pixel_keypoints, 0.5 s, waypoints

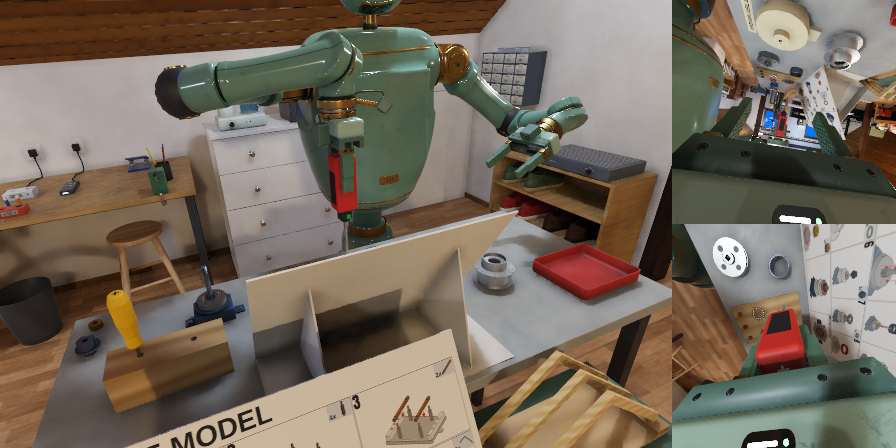R 11 -80 717, 6 90 42, 38 37 -85, 42. L 418 -140 937, -77 63 -7, 39 38 -84, 85. Base. Camera 516, -6 -90 -43

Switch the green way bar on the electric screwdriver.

R582320626575403609587412627 L702369500684422500652406500 B500500500
